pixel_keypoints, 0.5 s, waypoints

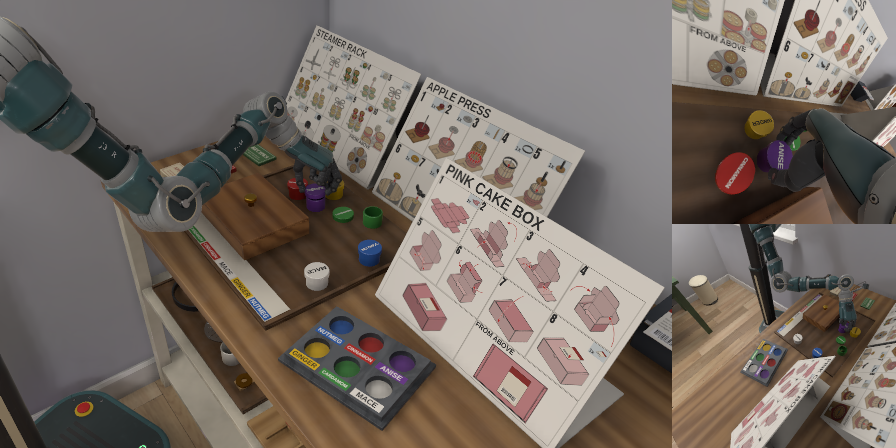R -44 -84 1359, 0 80 59, 100 2 -2, 42, tips 14 14 125, 24 70 126, 7 72 126, -10 43 56, -22 42 51. Base. Camera 812, 1 -80 -60

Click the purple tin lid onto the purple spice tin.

R479388510470456510491456510t503528494i498487497m499486495r500500500l501499501 B499500500
